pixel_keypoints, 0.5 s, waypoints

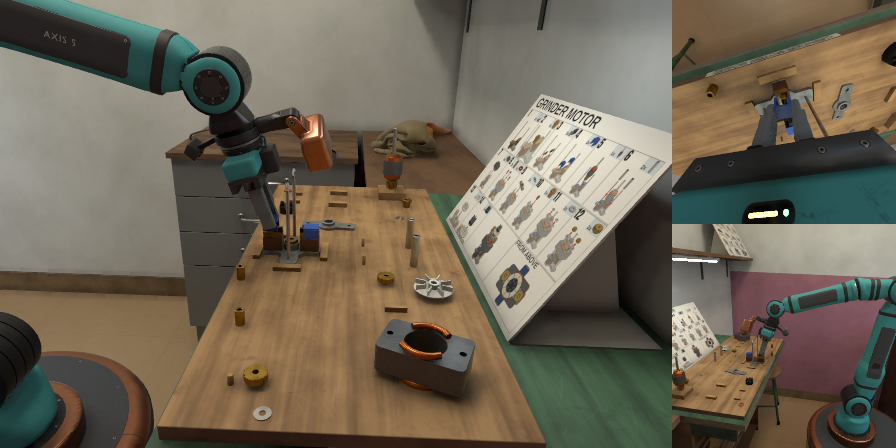R -108 -11 751, 26 85 46, 4 -49 87, 20. Camera 357, 2 -93 -38

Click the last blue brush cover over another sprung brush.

R409392507432499512435487499
